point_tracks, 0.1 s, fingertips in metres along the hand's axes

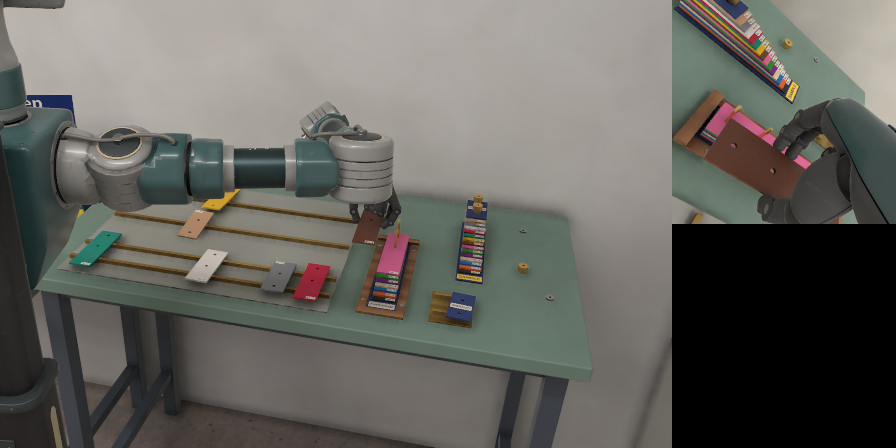R 73 -10 1433, -4 89 46, 98 12 -15, 42, tips 15 17 125, 24 74 125, 7 74 125, -10 41 63, -22 39 57. Base. Camera 768, 4 -88 -48
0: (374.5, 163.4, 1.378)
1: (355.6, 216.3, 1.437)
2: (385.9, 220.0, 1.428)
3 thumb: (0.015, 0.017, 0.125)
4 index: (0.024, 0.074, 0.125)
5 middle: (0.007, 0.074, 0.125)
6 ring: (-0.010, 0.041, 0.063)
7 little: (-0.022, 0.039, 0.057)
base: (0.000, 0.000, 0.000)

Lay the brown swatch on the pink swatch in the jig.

0: (378.0, 163.5, 1.378)
1: (362.5, 216.7, 1.436)
2: (385.6, 219.5, 1.429)
3 thumb: (0.015, 0.019, 0.124)
4 index: (0.024, 0.073, 0.125)
5 middle: (0.007, 0.073, 0.126)
7 little: (-0.021, 0.039, 0.057)
